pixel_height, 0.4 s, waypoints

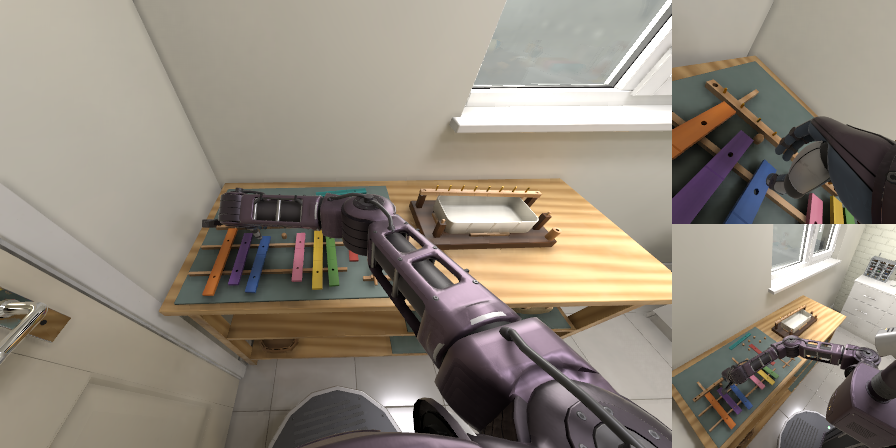R -216 485 425, -1 100 1, -3 -1 100, 25, tips 13 21 104, 20 58 105, 6 58 105, -9 34 55, -18 33 50. Base. Head -13 47. Camera 552, 0 73 68, 100 0 0

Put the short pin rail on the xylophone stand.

R261229063499500500501t500500500i500500500m500500500l500500500 B561485500 E500500
